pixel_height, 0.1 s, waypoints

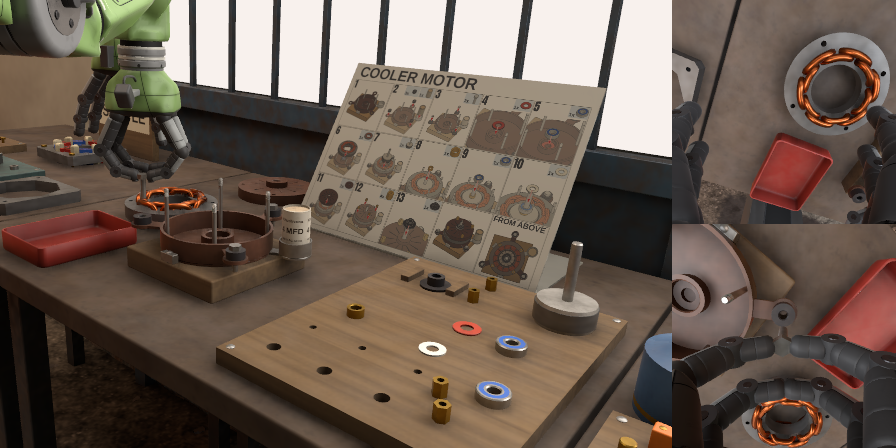R -249 217 846, 0 100 0, -100 0 -3, 8, tips 18 -13 131, 18 11 130, -18 6 129, -18 -6 129. L -329 183 1017, 0 100 0, 96 0 -27, 126, tips 18 74 147, 18 -74 147, -18 -74 147, -18 74 147. Base. Camera 307, 2 30 95, 100 -6 0

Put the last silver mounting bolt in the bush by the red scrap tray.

R145192072499501500492t500507496i500490495m500492495r500508495 L125130125500501500500 B500499500
